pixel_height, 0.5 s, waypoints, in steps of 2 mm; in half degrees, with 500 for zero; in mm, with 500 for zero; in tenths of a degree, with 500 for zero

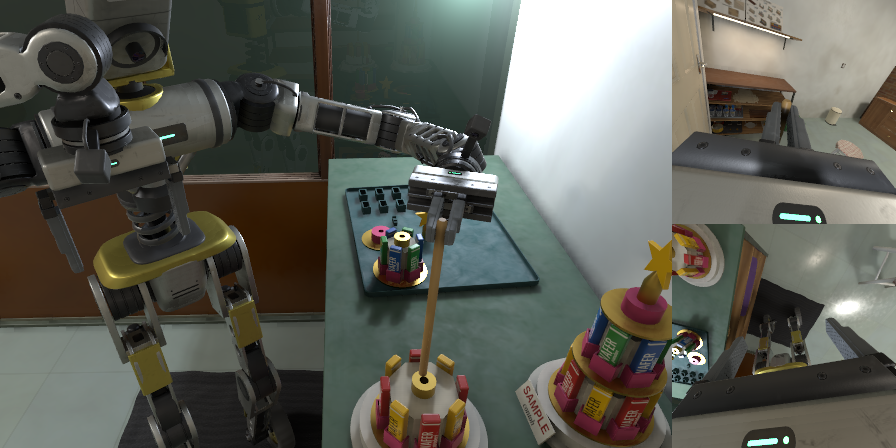R -244 305 437, 0 100 0, -82 0 -57, 110. L 117 310 451, -33 0 -95, -95 0 33, 10. Base. Camera 1525, -1 55 84, 100 2 0

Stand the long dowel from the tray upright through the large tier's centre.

R130240610 L439236604500500499490 B500500500
